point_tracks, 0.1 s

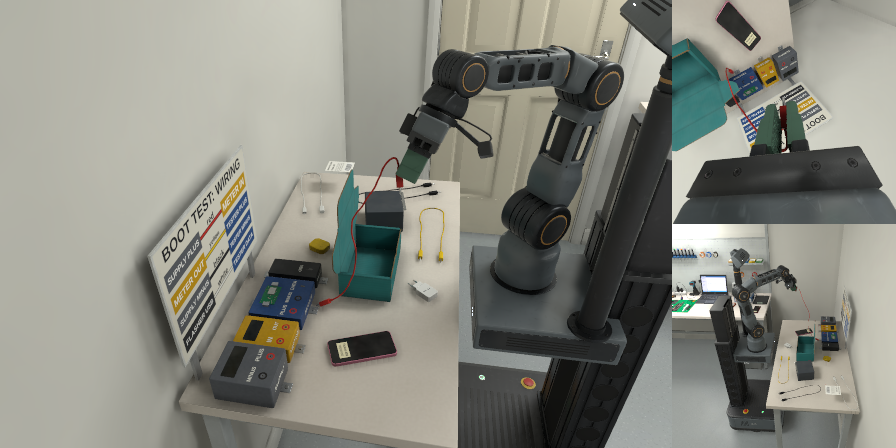R 130 -91 885, -43 87 25, -23 16 -96, 11. Base. Camera 1682, -4 -83 -56
0: (439.7, 109.6, 0.855)
1: (408.4, 171.4, 0.900)
2: (406.9, 172.4, 0.870)
base: (0.000, 0.000, 0.000)

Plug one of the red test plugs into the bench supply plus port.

0: (444.8, 137.7, 0.846)
1: (414.0, 199.4, 0.887)
2: (414.3, 201.5, 0.868)
